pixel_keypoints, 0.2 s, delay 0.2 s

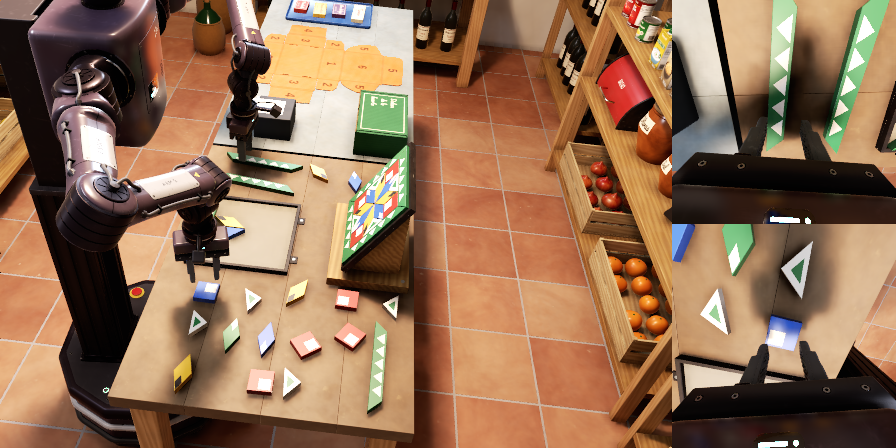R -288 111 1358, -7 73 68, -97 10 -22, 40. L -252 -201 1722, -7 74 67, -20 65 -73, 43. Base. Camera 1073, 7 -74 -67

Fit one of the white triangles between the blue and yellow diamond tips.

R337561453357620453329619459 L408336500405400500412381500 B500500500
